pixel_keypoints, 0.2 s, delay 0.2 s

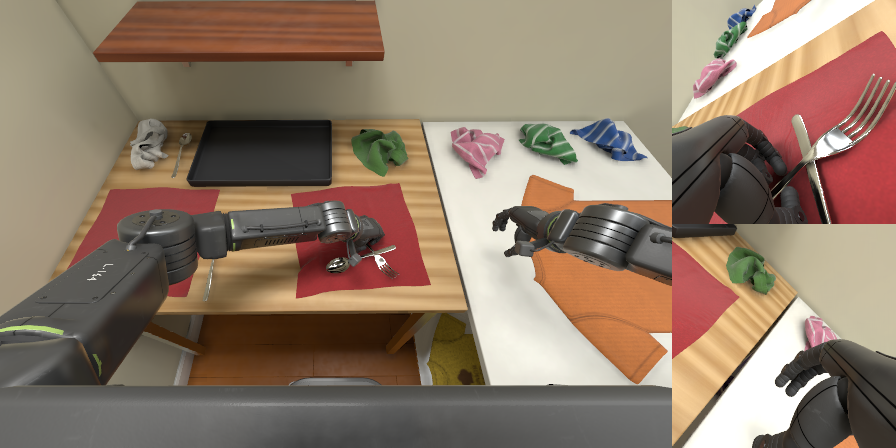R 339 31 577, 0 54 84, 0 -84 54, 45, tips 13 10 105, 20 68 105, 5 68 105, -8 34 55, -18 33 50. L 81 57 741, 0 54 84, -85 44 -28, 6, tips 15 -26 90, 15 -52 92, 6 -36 62, -8 -33 56, -18 -33 50. Base. Head 0 57. Camera 1505, 0 -54 -84

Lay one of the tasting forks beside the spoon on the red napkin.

R702468500670541503661503497t500500500m500500500r500500500l500500500 L535494500527534501533529498t500497500i501508500m500500500r500500499l500500499 B500500500
